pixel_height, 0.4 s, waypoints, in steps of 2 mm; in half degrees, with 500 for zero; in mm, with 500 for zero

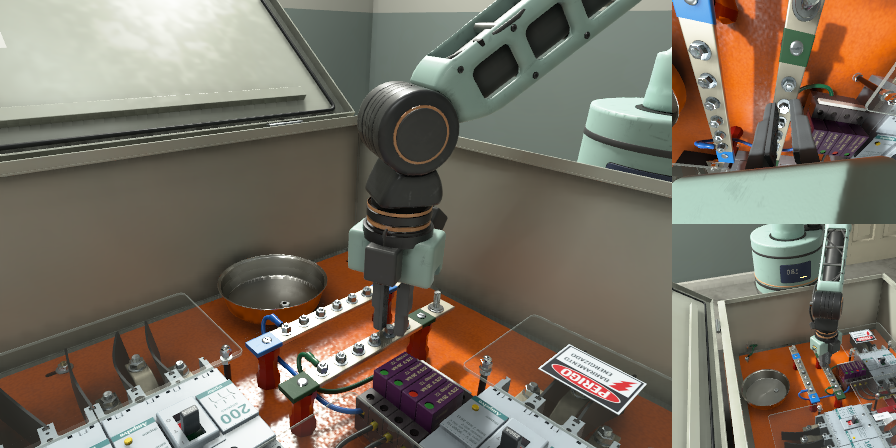R 66 312 422, 1 100 0, 89 0 -46, 12. Camera 1005, 1 39 92, 100 -2 0

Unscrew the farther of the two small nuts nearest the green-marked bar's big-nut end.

R388335347500404500495
